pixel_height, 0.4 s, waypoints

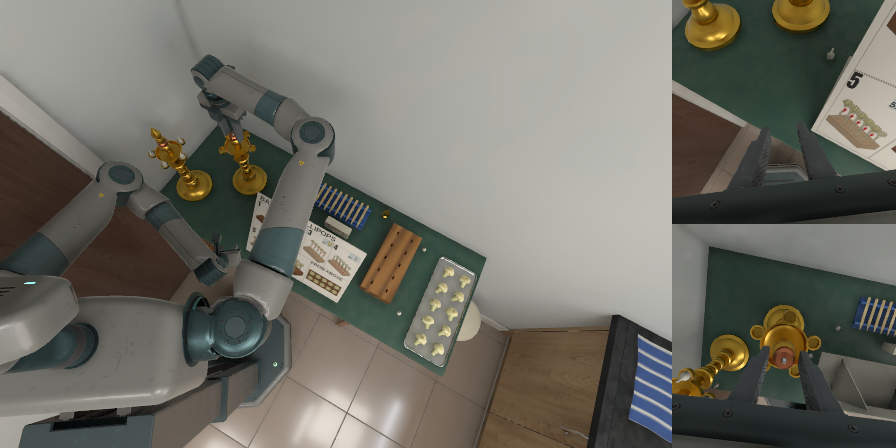R -266 898 632, 1 100 1, 90 0 -44, 43. L -300 1141 303, -7 87 49, 99 0 14, 39. Base. Camera 1227, 8 94 34, 100 -9 0

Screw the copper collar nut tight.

R232134328499395500500 L228248086499499500500 B500500501
